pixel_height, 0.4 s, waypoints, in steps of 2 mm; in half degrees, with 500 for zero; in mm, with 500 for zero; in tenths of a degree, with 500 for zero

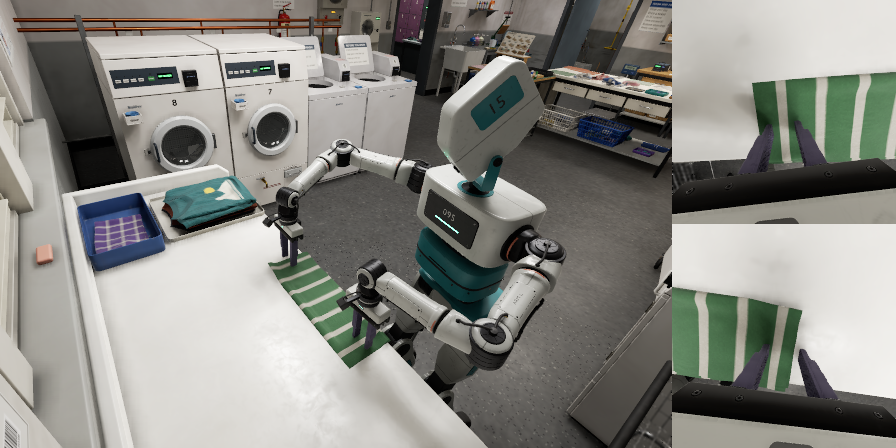R -124 862 1007, 1 100 -2, -58 2 81, 54. L 128 862 660, 1 100 0, -65 0 76, 40. Base. Camera 1731, 3 57 82, 100 -6 0

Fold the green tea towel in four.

R288259430500500500500 L361339431500500500500 B500500500
